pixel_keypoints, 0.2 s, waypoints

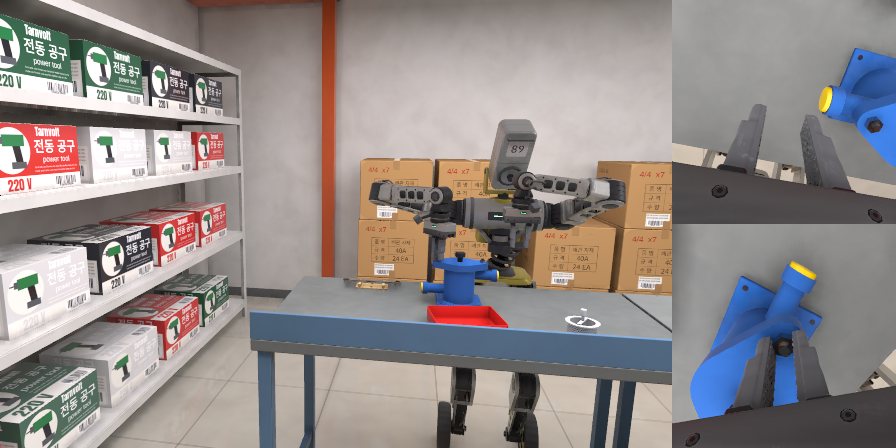R 351 110 1629, -1 99 17, -52 -15 84, 16. L 606 66 1567, -1 98 17, -99 -3 15, 31. Base. Camera 1384, 1 -99 -17

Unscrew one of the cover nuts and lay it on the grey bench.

R602495499603547506598546493 L684475500 B500500500
